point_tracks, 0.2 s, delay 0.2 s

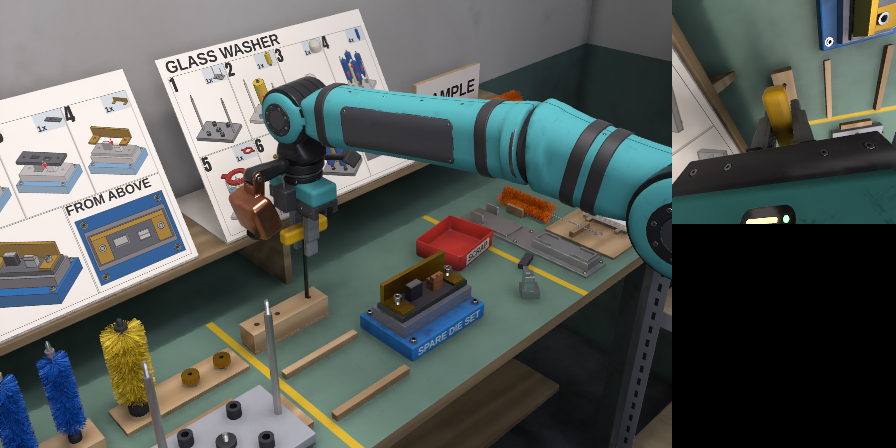R -49 31 1160, 2 87 50, 65 37 -66, 19. Camera 749, -4 -87 -50
0: (300.8, 174.8, 1.100)
1: (296.6, 238.1, 1.173)
2: (312.0, 247.6, 1.147)

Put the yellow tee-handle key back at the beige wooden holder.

0: (298.9, 190.0, 1.116)
1: (290.4, 248.3, 1.198)
2: (316.7, 264.8, 1.153)
